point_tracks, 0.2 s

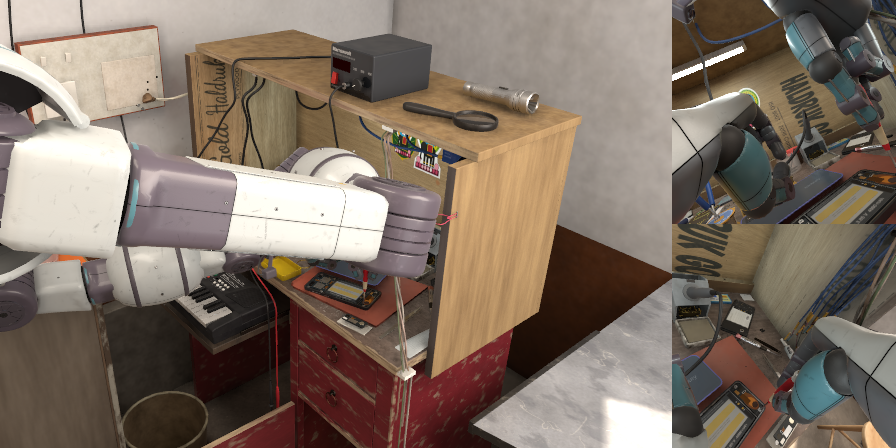R 61 98 1373, 5 87 49, 97 7 -23, 0, tips 22 44 153, 25 70 155, 9 56 79. L 23 64 1494, 69 46 56, -56 83 0, 0, tips 24 -45 133, 27 -72 135, 9 -54 93. Base. Camera 1592, 3 -88 -47
0: (362.8, 219.8, 1.315)
1: (360.0, 270.8, 1.375)
2: (369.6, 271.6, 1.371)
3: (0.022, 0.044, 0.153)
4: (0.025, 0.070, 0.155)
5: (0.009, 0.056, 0.079)
10: (306.8, 226.8, 1.427)
11: (342.7, 255.4, 1.494)
12: (347.7, 247.9, 1.494)
13: (0.024, -0.045, 0.133)
14: (0.027, -0.072, 0.135)
15: (0.009, -0.054, 0.093)
base: (0.000, 0.000, 0.000)

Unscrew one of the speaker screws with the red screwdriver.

0: (362.9, 220.5, 1.315)
1: (360.0, 271.4, 1.375)
2: (369.7, 271.9, 1.372)
3: (0.024, 0.057, 0.149)
4: (0.026, 0.056, 0.150)
10: (306.8, 226.9, 1.427)
11: (342.7, 255.4, 1.494)
12: (347.7, 247.9, 1.494)
14: (0.027, -0.072, 0.136)
15: (0.008, -0.054, 0.092)
